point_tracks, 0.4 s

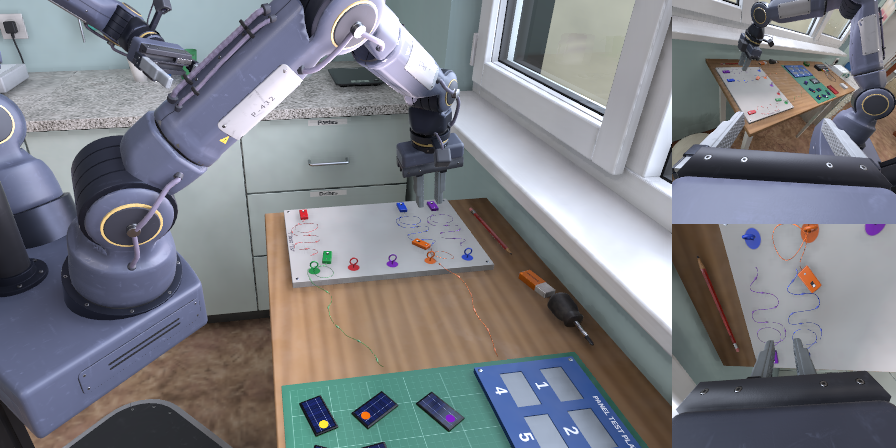R 178 -50 961, 11 77 63, -98 19 -7, 26. L -276 -269 956, 72 62 -32, -51 16 -84, 110. Camera 500, 0 -86 -50
0: (428.8, 142.5, 0.885)
1: (439.7, 194.7, 0.963)
2: (416.6, 199.2, 0.959)
10: (151.8, 49.8, 0.994)
11: (162.4, 79.1, 0.901)
12: (214.1, 84.4, 1.011)

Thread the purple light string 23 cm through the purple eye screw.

0: (440.2, 134.7, 0.944)
1: (444.5, 185.0, 1.024)
2: (422.7, 187.6, 1.019)
10: (152.0, 49.8, 0.994)
11: (162.5, 79.2, 0.901)
12: (214.3, 84.4, 1.011)
